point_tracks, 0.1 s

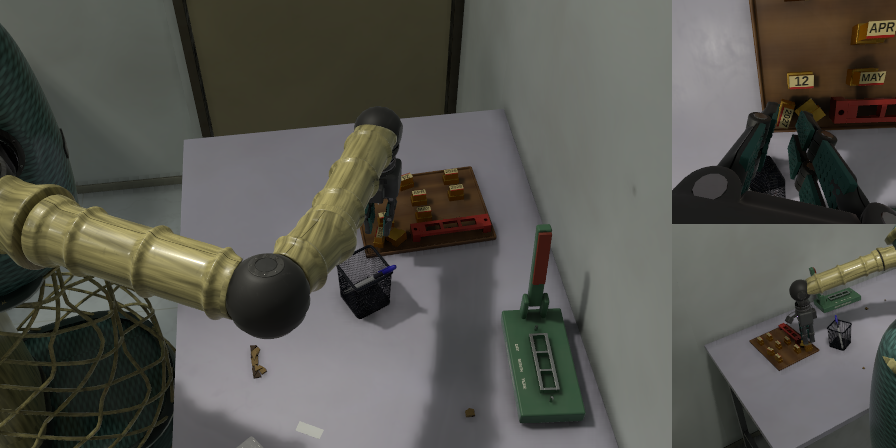R 85 -8 1689, 4 69 72, 98 12 -17, 23. Base. Camera 1340, -5 -66 -75
0: (377.7, 174.6, 1.603)
1: (367.3, 217.7, 1.693)
2: (388.6, 220.2, 1.686)
base: (0.000, 0.000, 0.000)

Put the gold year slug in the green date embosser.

0: (377.3, 182.1, 1.611)
1: (367.2, 223.4, 1.703)
2: (388.5, 225.7, 1.696)
